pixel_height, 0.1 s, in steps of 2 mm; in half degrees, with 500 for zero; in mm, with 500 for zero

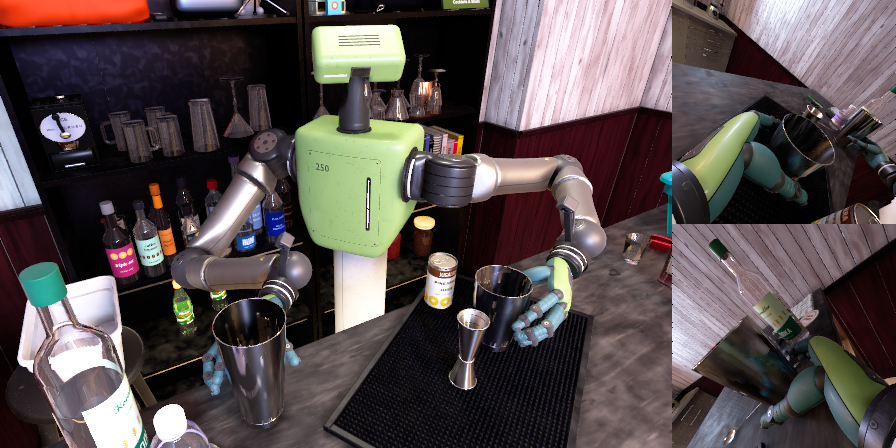R -127 481 444, 31 19 -93, -95 -1 -31, 96, tips 15 -12 123, 21 101 126, 4 106 125, -13 106 121, -28 104 102. L 278 467 562, -93 37 -8, -7 2 100, 96, tips 15 13 123, 21 -106 124, 4 -107 125, -13 -107 122, -28 -101 104. Camera 1603, -1 48 88, 100 2 0

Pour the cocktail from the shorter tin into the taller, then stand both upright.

R250347567502500500500t501500500i500504498m500500500r500500500l500500500 L519291581500505495500t500500500i500500500m500500500r500500500l499497498
